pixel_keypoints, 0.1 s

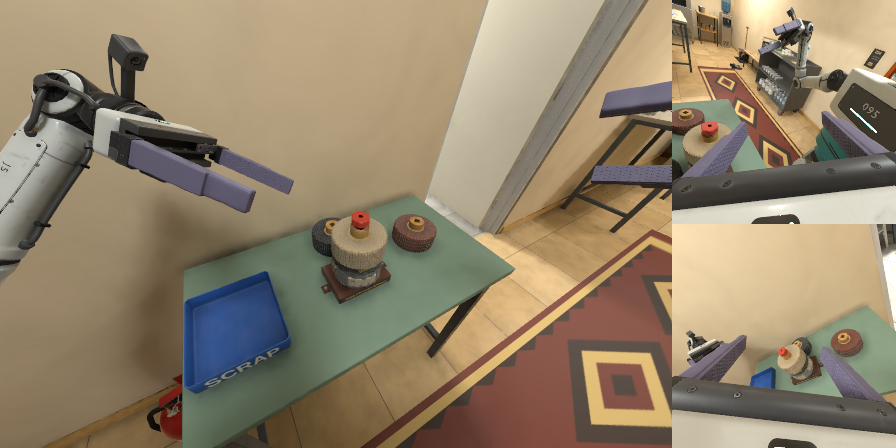R 328 -94 266, -63 -18 76, 67 37 64, 128. L -89 -45 291, 91 41 2, -10 26 -96, 128. Base. Head -7 41. Camera 559, 0 -75 -66

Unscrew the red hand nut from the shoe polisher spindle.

R897360634755301566733435558 L346390500 B500500500 E499500
